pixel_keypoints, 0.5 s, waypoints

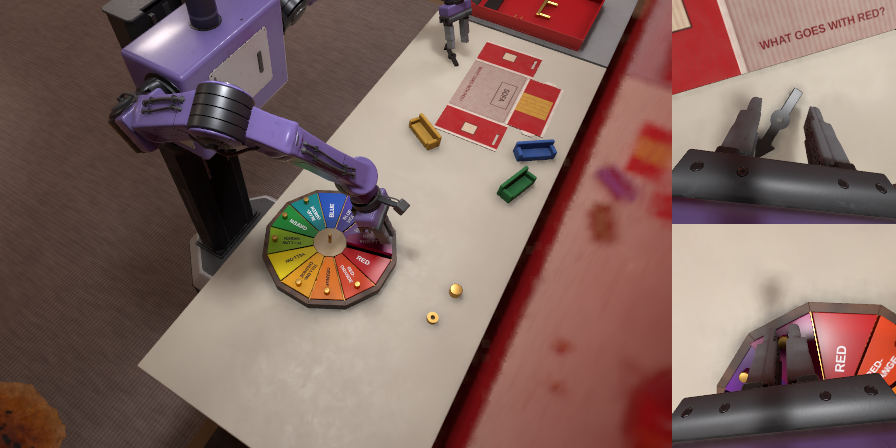R 121 28 1126, 38 61 69, -34 79 -51, 12. L 400 -598 1537, 23 79 57, -83 47 -30, 48. Base. Camera 1029, 0 -54 -84

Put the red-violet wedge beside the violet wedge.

R532472507550515503548525509 L617170500 B500500500
